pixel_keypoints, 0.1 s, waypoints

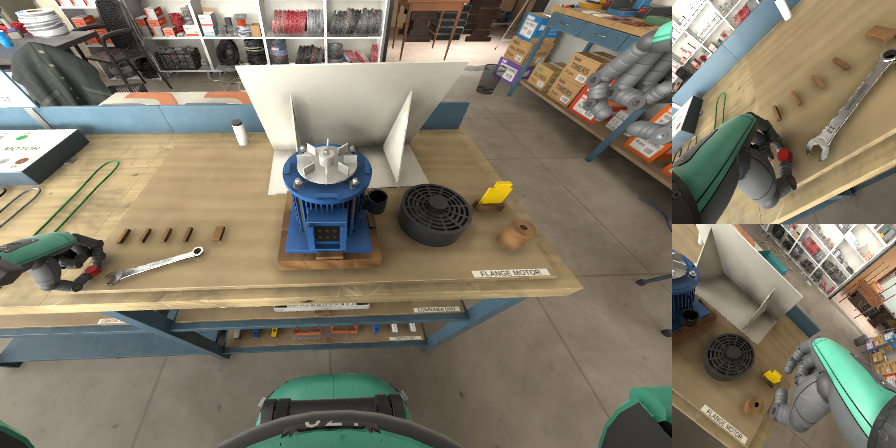R 318 -108 259, -1 62 79, -20 -77 60, 12, tips 17 28 106, 17 66 108, 6 43 74, -10 40 66, -21 39 60. L -468 95 435, 0 63 78, 3 78 -62, 4, tips 18 -33 106, 18 -60 108, 6 -44 69, -9 -40 61, -21 -40 55. Base. Head -2 43. Camera 409, 0 -62 -78

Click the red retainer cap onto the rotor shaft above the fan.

R893137505786372497756348508t500500500i500500500m500500500r500500500l500500500 L195518503257578505263566497t500498500i501503499m500500498r500500498l500500500 B501501500
